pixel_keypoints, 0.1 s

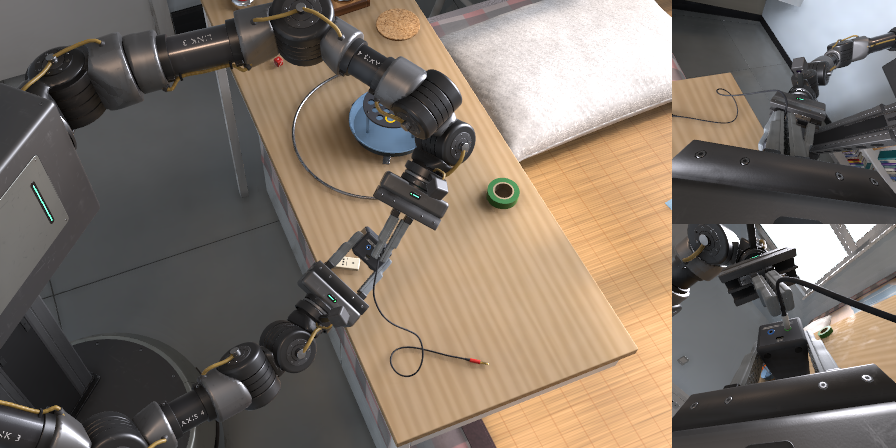R 57 46 1427, 64 -72 26, 73 68 8, 55. L 73 46 1371, -48 87 9, -88 -48 -4, 3. Camera 1381, -2 -55 -84

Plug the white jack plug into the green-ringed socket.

R486621497519521495548560494 L579443505539536507548544507
